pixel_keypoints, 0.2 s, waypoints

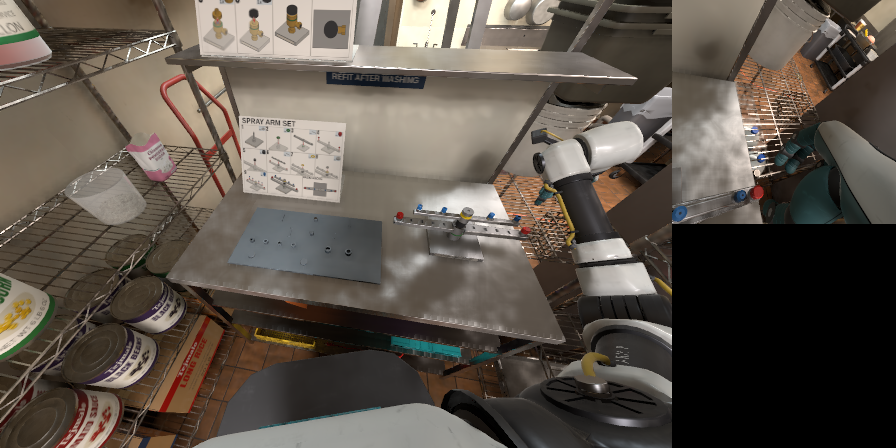R 566 -75 611, 1 65 76, 77 -49 41, 38, tips 15 20 125, 24 73 126, 6 73 126, -10 40 66, -22 39 60. Base. Camera 1525, 0 -66 -76

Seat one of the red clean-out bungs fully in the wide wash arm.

done
